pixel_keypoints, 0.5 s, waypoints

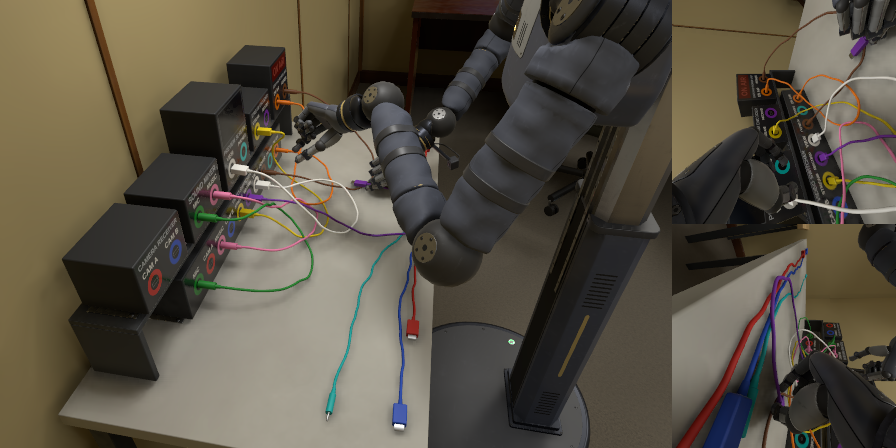R 89 -100 1198, -74 41 54, -29 53 -80, 8, tips 15 30 124, 15 63 126, 7 43 74, -10 40 66, -22 39 59. L -74 -146 983, -74 61 28, 20 60 -77, 15, tips 15 -26 124, 15 -68 125, 6 -43 74, -10 -41 66, -22 -39 60. Base. Camera 673, 0 -79 -61

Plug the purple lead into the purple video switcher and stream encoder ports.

R574404499536435497533441503t500507500i501489500m499500499r500500499l500500500 L507332500464397502462386497t500500500i501500500m500500500r500500500l500500500 B500500500
